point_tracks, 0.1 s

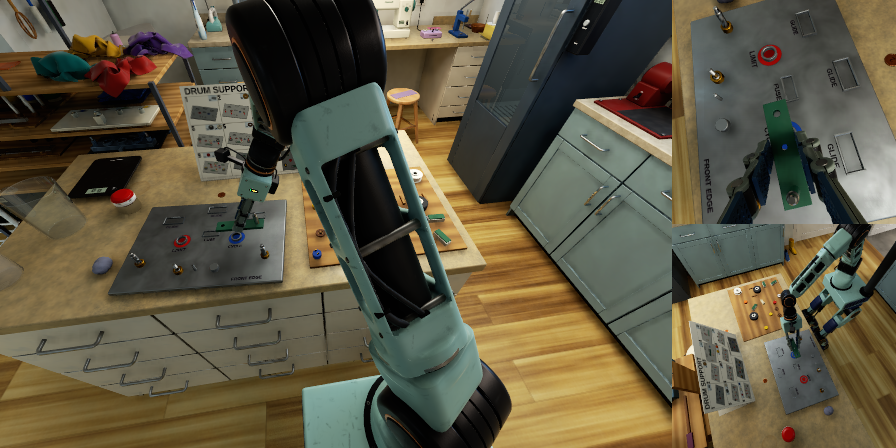R -251 -11 706, -46 62 63, -10 -74 66, 29. Base. Camera 611, 0 -67 -74
0: (251.2, 186.0, 0.631)
1: (237.8, 225.7, 0.690)
2: (240.3, 211.9, 0.723)
base: (0.000, 0.000, 0.000)

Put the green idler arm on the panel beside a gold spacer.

0: (231.3, 195.9, 0.603)
1: (219.4, 235.2, 0.665)
2: (222.3, 222.8, 0.692)
